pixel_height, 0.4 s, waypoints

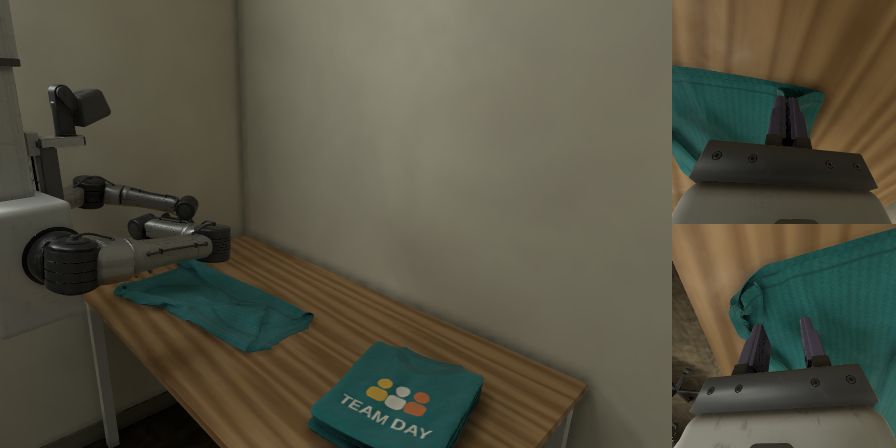R -638 613 1418, -23 95 21, 66 0 75, 39. L -571 610 1613, -24 97 7, 65 11 75, 2. Base. Camera 690, 1 29 96, 100 -3 0

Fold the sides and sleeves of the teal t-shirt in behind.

R140269077 L177257047503499506501
